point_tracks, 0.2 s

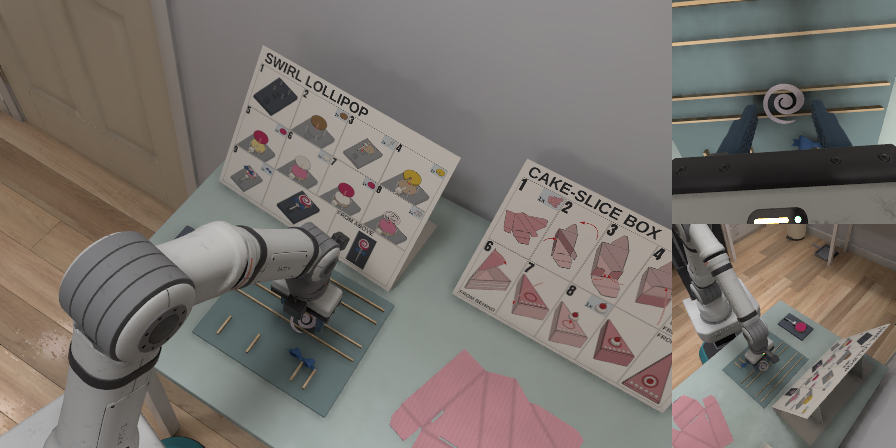R -57 162 1107, -9 54 84, 86 47 -21, 57. Camera 1053, 9 -54 -84
0: (306.2, 283.0, 1.007)
1: (284.9, 303.2, 1.115)
2: (321.2, 324.8, 1.099)

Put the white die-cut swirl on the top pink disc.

0: (305.3, 285.7, 1.014)
1: (284.3, 305.7, 1.123)
2: (320.5, 327.1, 1.106)
